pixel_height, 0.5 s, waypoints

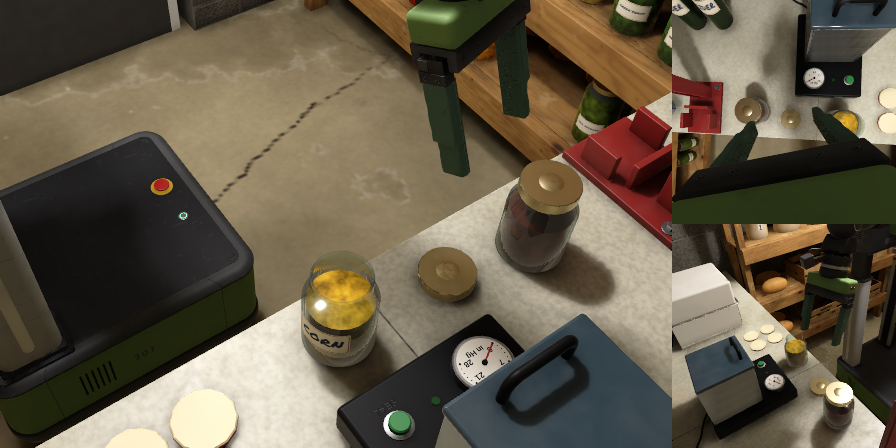R 157 525 534, 26 94 -22, -65 0 -76, 90. Camera 759, 3 78 63, 100 -3 0

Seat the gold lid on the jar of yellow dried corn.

R465213114501500501500
